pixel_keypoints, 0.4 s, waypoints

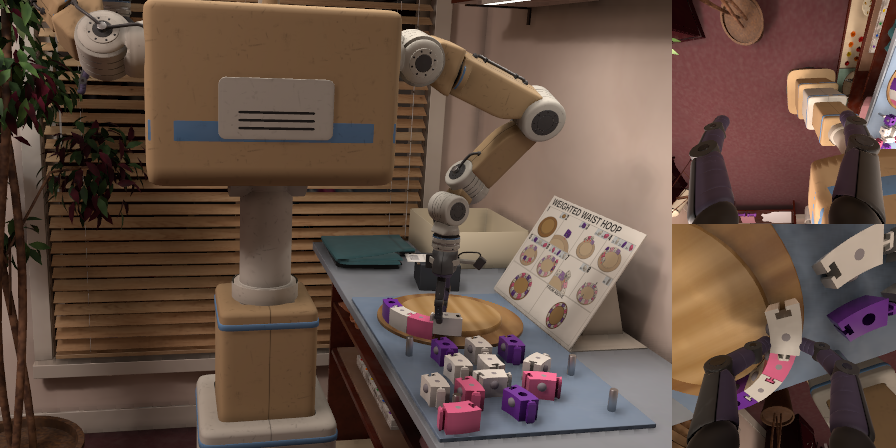R 229 197 1594, -3 97 22, -28 20 -94, 28, tips 0 -22 145, 0 23 146. L -459 -286 1538, -4 97 23, 98 -1 21, 126, tips 0 75 146, 0 -74 147. Base. Camera 1390, 4 -97 -23

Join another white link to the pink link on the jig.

R606561502604635497602643506t500530485i500454473 L281209500319298500247296500 B500500500
